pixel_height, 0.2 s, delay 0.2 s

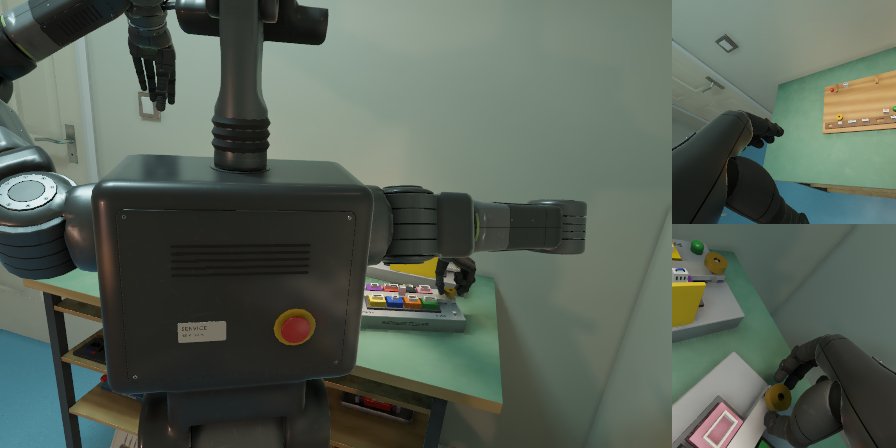R 336 518 1015, 0 100 -1, 96 0 26, 31, tips 15 24 124, 24 70 125, 6 70 126, -10 41 64, -22 40 57. L -312 98 866, 0 100 0, 23 0 -97, 96, tips 15 12 123, 21 -106 124, 4 -106 125, -13 -107 122, -28 -104 102. Base. Camera 598, 3 34 94, 100 -9 0

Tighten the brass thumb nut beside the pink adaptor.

R450289081500394500499t500500500i500500500m500499500r500499502l500500501 L164100500 B500500500
